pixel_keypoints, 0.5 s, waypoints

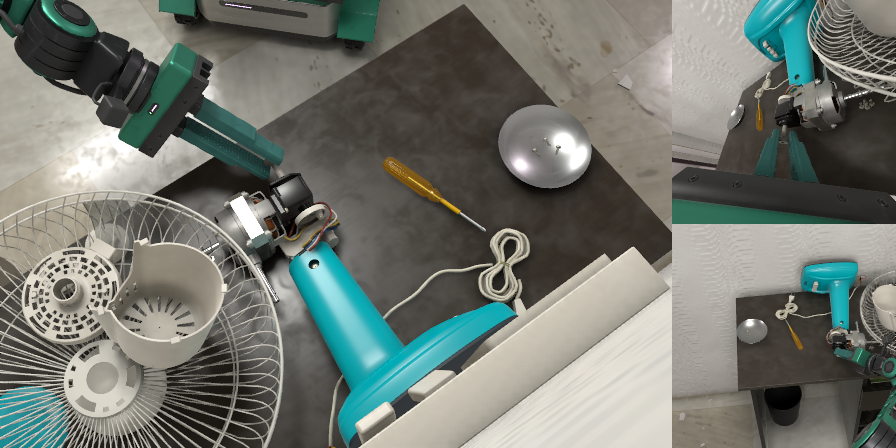R -85 -78 930, 79 45 41, -61 58 54, 18. Camera 901, 0 -35 -94

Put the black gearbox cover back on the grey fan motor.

R349336498438403503429419493
